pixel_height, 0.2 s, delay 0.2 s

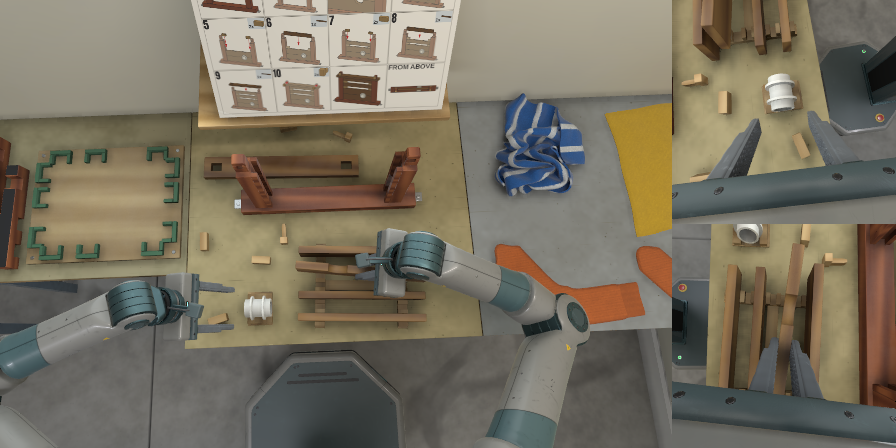R 61 1008 126, -34 94 2, 9 1 100, 18. L -244 1023 42, 42 91 2, 3 0 -100, 71. Base. Camera 1110, 0 97 23, 100 0 0

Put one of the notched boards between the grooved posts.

R347266217494557498482 L226307087 B500500500
